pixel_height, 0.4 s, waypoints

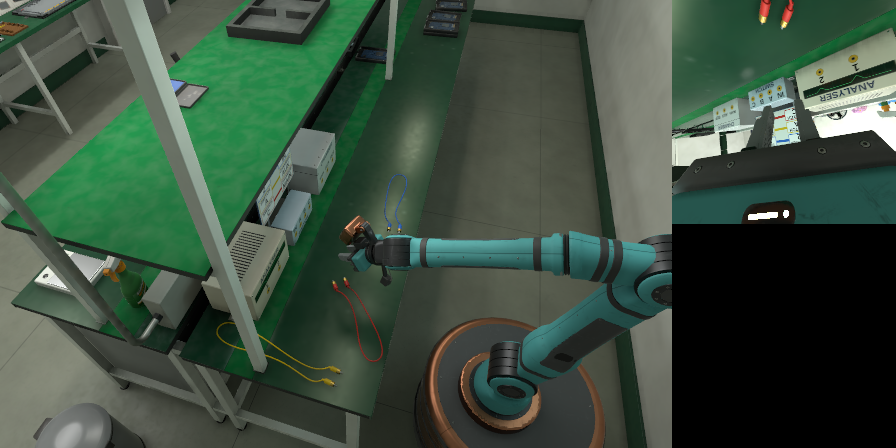R 8 1003 775, -59 63 50, -64 0 -77, 30. Camera 1177, -2 75 66, 100 3 0

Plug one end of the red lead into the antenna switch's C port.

R337282065492559495500
